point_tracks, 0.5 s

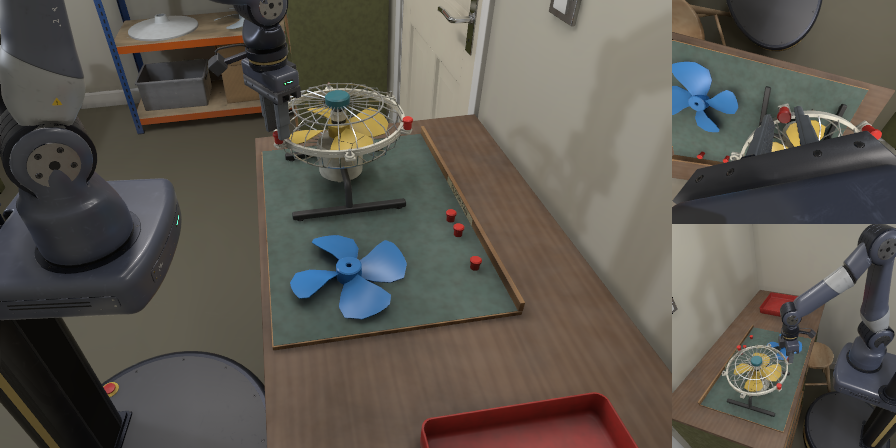R -107 -175 926, 5 77 64, -62 -48 62, 31. Base. Camera 1465, -4 -77 -64
0: (267.7, 63.6, 0.850)
1: (284.1, 132.5, 0.910)
2: (268.7, 122.2, 0.942)
base: (0.000, 0.000, 0.000)

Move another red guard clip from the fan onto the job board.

0: (268.8, 71.0, 0.858)
1: (285.1, 138.7, 0.919)
2: (269.7, 128.3, 0.951)
